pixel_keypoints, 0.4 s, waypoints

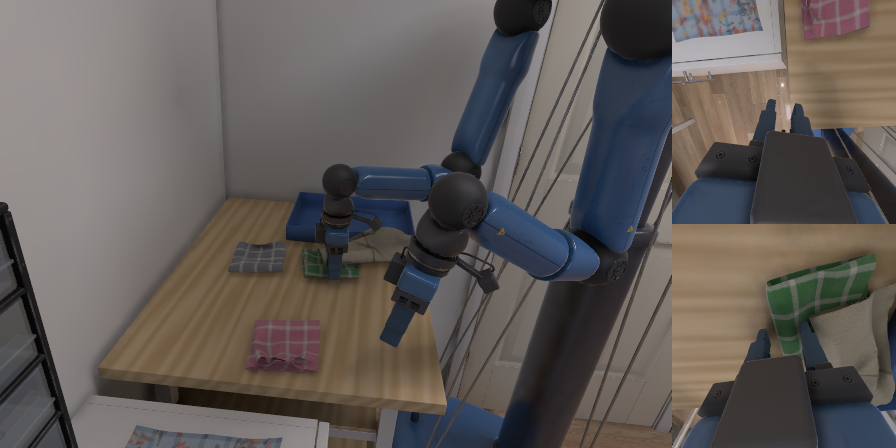R -7 105 1048, -7 87 48, -7 -49 87, 44. L 87 160 669, -32 85 42, 32 -32 89, 24. Base. Camera 583, 6 -90 -44

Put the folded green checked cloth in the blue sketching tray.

R500505506497583505495560505 L588560500 B500500500
